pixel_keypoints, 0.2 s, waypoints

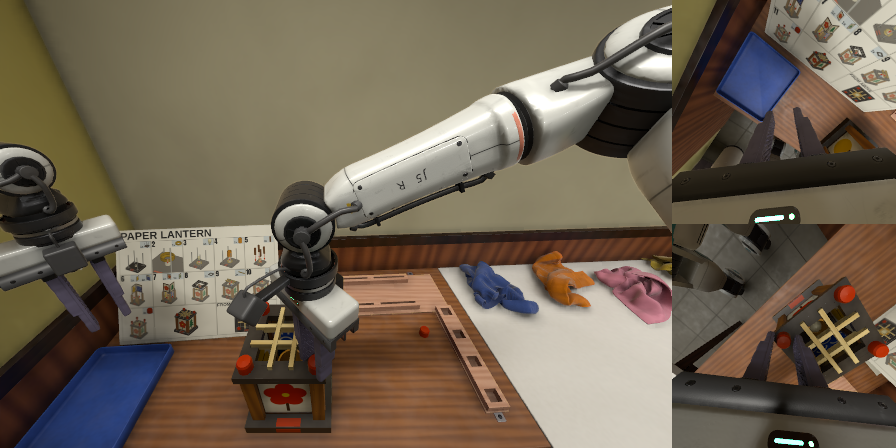R -33 216 384, 0 87 50, -68 -37 64, 32. L -396 158 422, 0 87 50, 66 -38 66, 32. Base. Camera 1375, 0 -87 -50

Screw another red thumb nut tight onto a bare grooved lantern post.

R475624499495700547462703452 L236552502290621498255647506 B500500500
